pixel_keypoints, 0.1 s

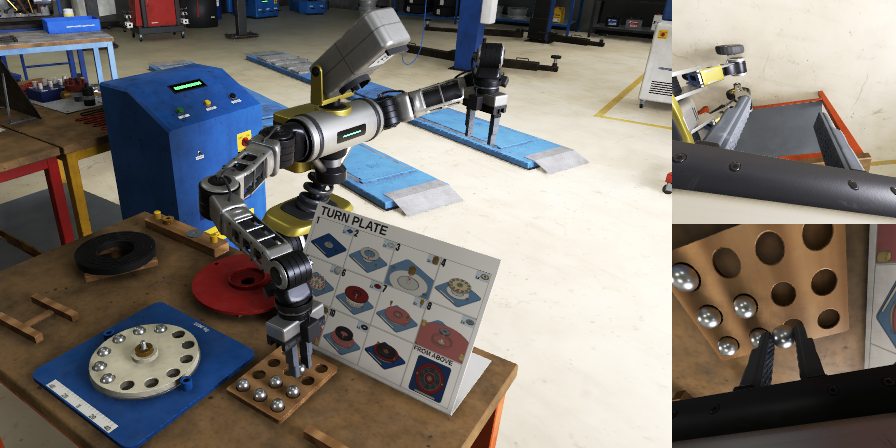R -69 272 1106, 5 92 40, 63 -34 70, 23. L 384 -235 1534, -1 89 45, 54 39 -75, 70. Base. Camera 793, 1 -89 -45

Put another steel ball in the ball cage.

R427621495428710493443697488 L648300500 B500500500
